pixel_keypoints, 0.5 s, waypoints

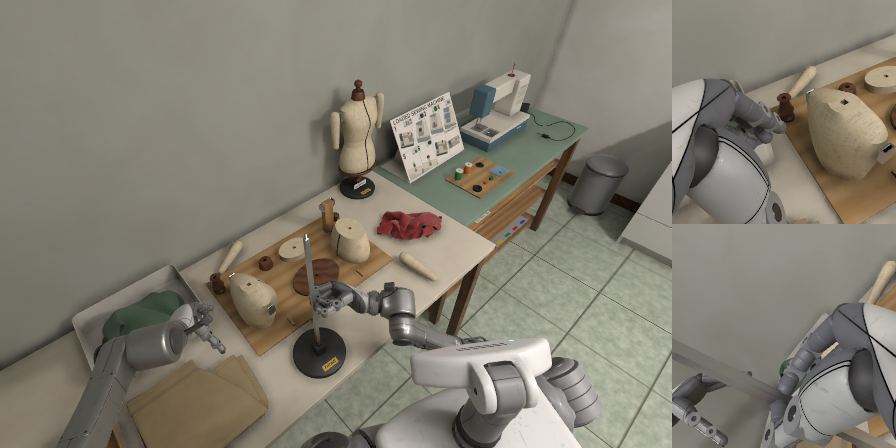R -58 213 971, -82 33 -47, -57 -49 66, 0, tips 18 41 122, 20 62 123, 7 49 68, -11 47 60. L -297 254 926, 38 50 78, 54 57 -63, 104, tips 9 10 133, 25 -112 135, 6 -113 135, -11 -113 131. Base. Camera 1063, -3 -73 -69

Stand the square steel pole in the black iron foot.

R514595501t504508497i501492496m500500501r500500500 L344630500 B500500500
